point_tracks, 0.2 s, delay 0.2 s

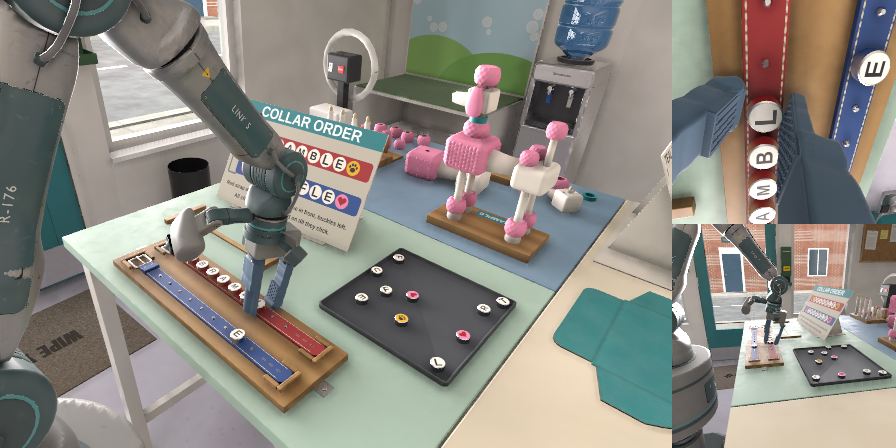R -143 141 781, -20 91 36, -79 7 -61, 28. Base. Camera 1370, 4 -87 -50
0: (262.4, 242.6, 0.737)
1: (264.8, 301.9, 0.796)
2: (239.7, 307.0, 0.766)
base: (0.000, 0.000, 0.000)

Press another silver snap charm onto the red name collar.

0: (287.4, 229.4, 0.728)
1: (287.7, 289.3, 0.789)
2: (260.6, 289.4, 0.770)
